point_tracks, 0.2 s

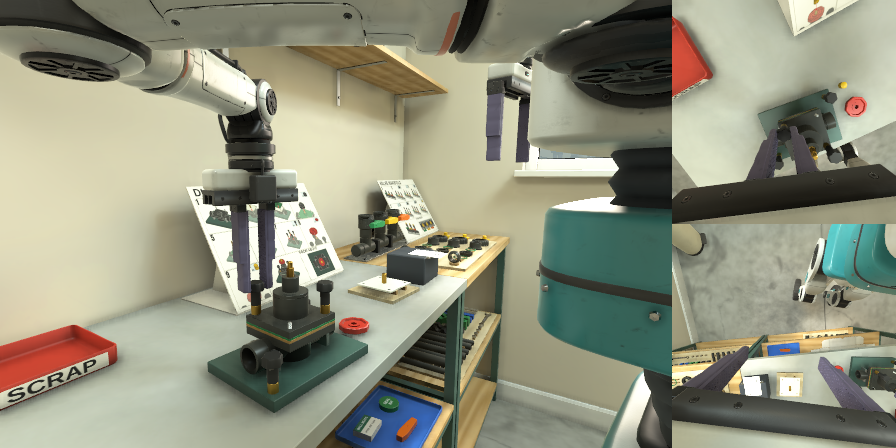R 346 -137 733, 0 99 13, -73 9 -67, 128. L -121 86 550, 0 99 14, 78 -9 61, 24. Base. Camera 1113, 0 -99 -13
0: (511.8, 92.3, 0.717)
1: (522.3, 155.9, 0.783)
2: (491.5, 153.2, 0.683)
10: (251.6, 200.4, 0.533)
11: (267.4, 277.7, 0.563)
12: (240.5, 283.1, 0.536)
base: (0.000, 0.000, 0.000)

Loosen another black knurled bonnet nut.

0: (511.8, 92.1, 0.717)
1: (522.3, 155.7, 0.783)
2: (491.4, 153.1, 0.683)
10: (251.0, 200.5, 0.533)
11: (260.2, 277.4, 0.565)
12: (246.8, 283.8, 0.533)
